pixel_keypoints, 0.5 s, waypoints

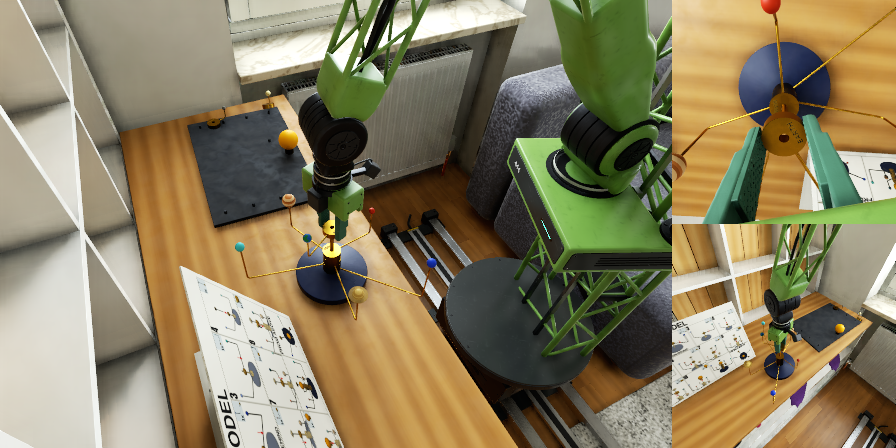R -7 13 837, -1 66 75, 68 55 -48, 36. Base. Camera 786, 1 -66 -75

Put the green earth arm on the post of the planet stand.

R495450514492510502499520523 B500500500
